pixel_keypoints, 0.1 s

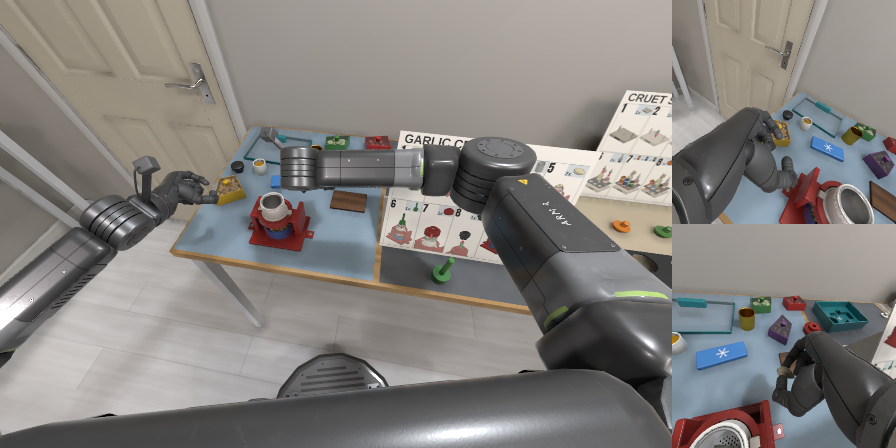R -62 -103 658, -29 34 89, 66 -61 45, 4, tips 18 32 106, 18 57 108, 7 44 68, -10 41 61, -22 40 54. L -296 -85 602, 60 -3 80, 64 62 -45, 17, tips 17 -24 106, 17 -70 108, 6 -44 74, -10 -40 66, -21 -39 60. Base. Head -5 53. Camera 597, 0 -59 -81

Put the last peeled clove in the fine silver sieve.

R476405482463449481466444477t500502499i500496498m500500499r500500500l500500500 L320439500382454497374439503t500501500i500500500m500500499r500500500l500500500 B500500500
